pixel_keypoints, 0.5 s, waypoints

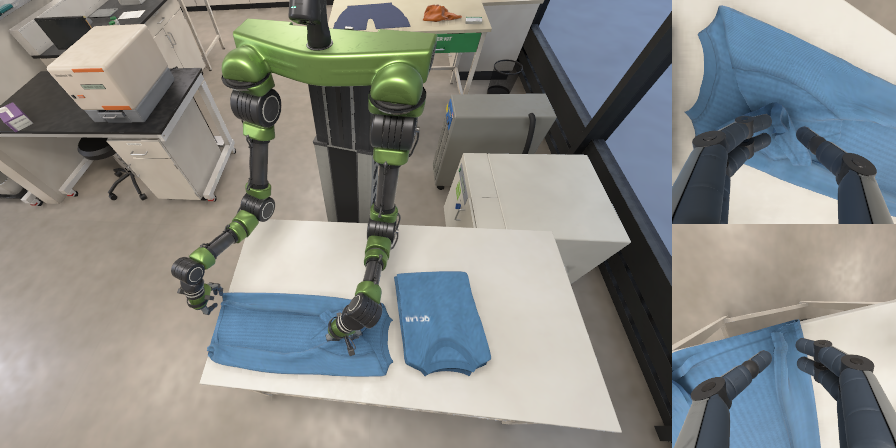R -458 286 1145, 10 32 94, 15 -94 30, 26, tips 0 -22 145, 12 21 147, -12 21 147. L 28 379 1012, 8 54 84, -96 25 -8, 27, tips 0 22 146, 12 -22 146, -12 -21 146. Base. Camera 1960, -8 -56 -83

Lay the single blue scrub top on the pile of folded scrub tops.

R363606499378617500381603498t500500500i500500499m500500500 L505652498500669498515661499t500500500i500499500m500500501 B500500500
